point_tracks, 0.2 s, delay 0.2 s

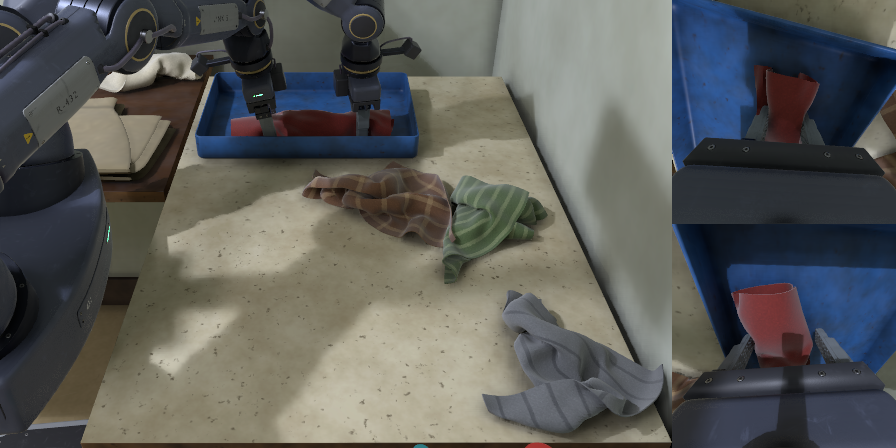R -116 -176 1231, 16 67 72, -13 -71 69, 88. L 42 -179 1245, 0 67 74, 16 73 -66, 40. Base. Camera 611, 0 -81 -59
0: (253.5, 67.9, 1.145)
1: (271.9, 143.5, 1.194)
2: (268.1, 106.1, 1.269)
10: (360.2, 67.5, 1.156)
11: (361.5, 134.1, 1.225)
12: (355.3, 112.7, 1.265)
base: (0.000, 0.000, 0.000)

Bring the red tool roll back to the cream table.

0: (253.4, 68.6, 1.144)
1: (271.6, 141.5, 1.199)
2: (268.2, 108.7, 1.263)
10: (360.1, 67.4, 1.156)
11: (361.1, 133.1, 1.227)
12: (355.6, 113.7, 1.263)
